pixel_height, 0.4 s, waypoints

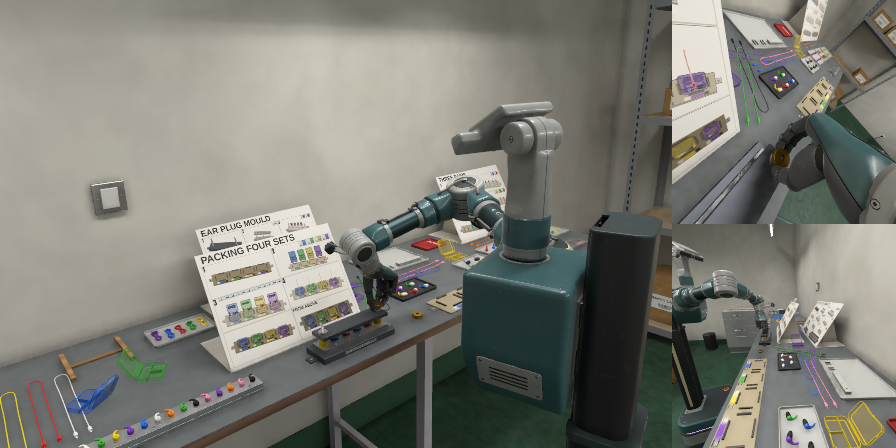R 86 581 1236, 0 100 0, 61 0 79, 22, tips 14 26 124, 24 61 124, 7 63 125, -10 43 56, -22 42 51. Base. Camera 668, -1 27 96, 100 5 0

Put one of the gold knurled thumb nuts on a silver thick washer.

R376302086500500500505t500497500i500502500m500503500r500500500l501499500 B500500500
